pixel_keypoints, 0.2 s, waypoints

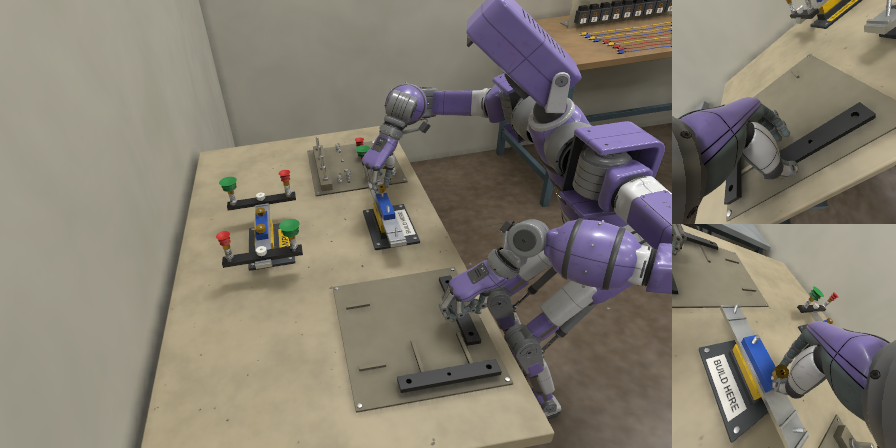R 125 -103 1305, 9 79 60, -73 46 -50, 10, tips 15 29 124, 16 63 126, 7 45 62, -10 42 56. L 279 188 1021, 9 79 60, 99 -15 4, 42, tips 15 -19 124, 24 -75 125, 6 -76 125, -10 -40 66. Base. Camera 825, -9 -79 -60

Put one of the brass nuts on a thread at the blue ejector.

R542391505546446503541451507t502518494i502483494m500500501r500500500 L631567500640624500614631500t500500500i500500500m500501500r500500500 B500500500
